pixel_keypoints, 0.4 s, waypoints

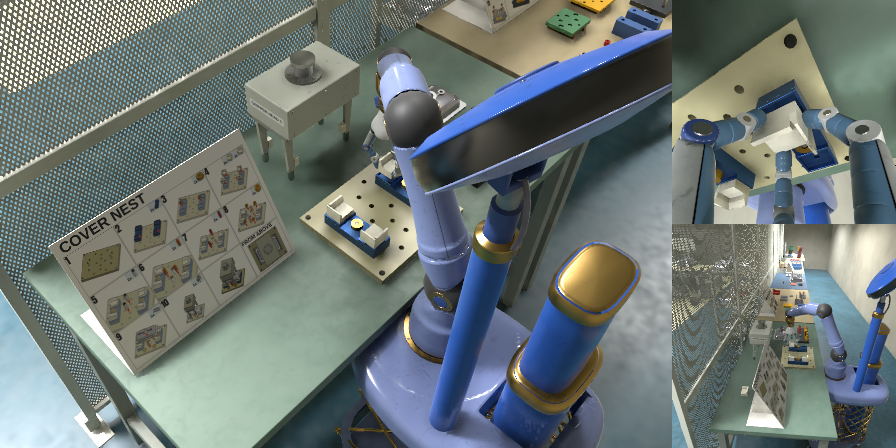R 126 -136 1517, 3 75 67, 97 14 -20, 42, tips 0 -28 146, 24 14 146, -26 15 146. Base. Camera 1146, 0 -65 -76

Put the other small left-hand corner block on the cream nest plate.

R556347501543410501564414503t500516494i483488492m519487492 B500500500
